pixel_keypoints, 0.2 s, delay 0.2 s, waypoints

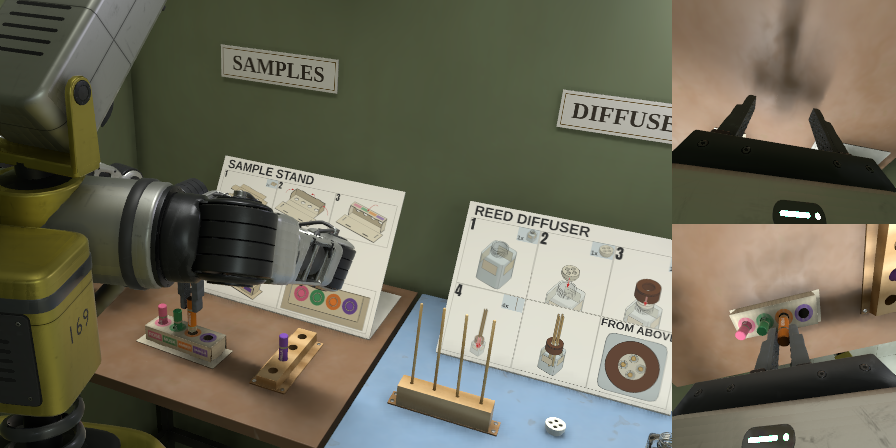R -267 146 1298, -5 91 41, 90 22 -38, 15. L -427 105 1464, -4 91 41, 40 -36 84, 75. Base. Camera 782, 5 -91 -41

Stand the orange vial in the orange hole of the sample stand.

R354534502350617501362624503 B500500500
